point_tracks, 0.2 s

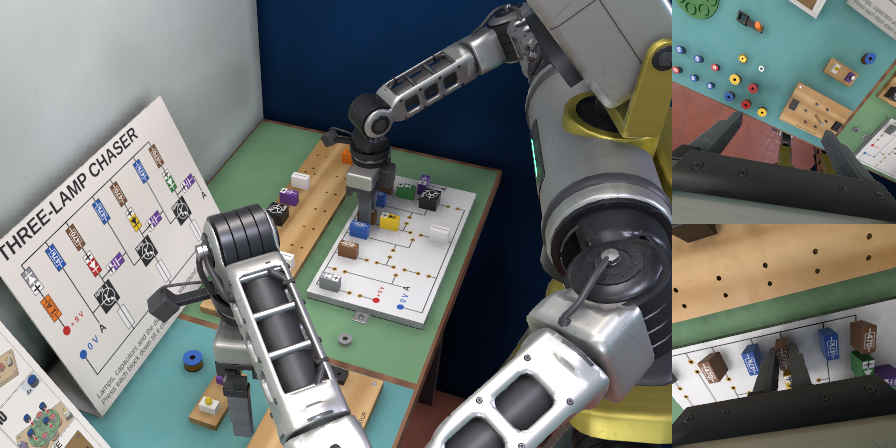R 58 -21 1447, 0 77 64, 36 -59 72, 15. L -92 177 880, -1 77 64, 12 -63 77, 110. Base. Camera 1704, 1 -77 -64
0: (368.4, 158.2, 1.370)
1: (363.2, 217.4, 1.434)
2: (369.5, 206.4, 1.459)
10: (246.0, 305.3, 0.803)
11: (264.0, 337.4, 0.929)
12: (241.2, 428.9, 0.830)
base: (0.000, 0.000, 0.000)

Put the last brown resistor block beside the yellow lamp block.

0: (368.4, 161.5, 1.375)
1: (364.4, 218.0, 1.444)
2: (368.0, 211.6, 1.459)
10: (246.1, 305.3, 0.803)
11: (264.0, 337.5, 0.929)
12: (241.2, 429.0, 0.830)
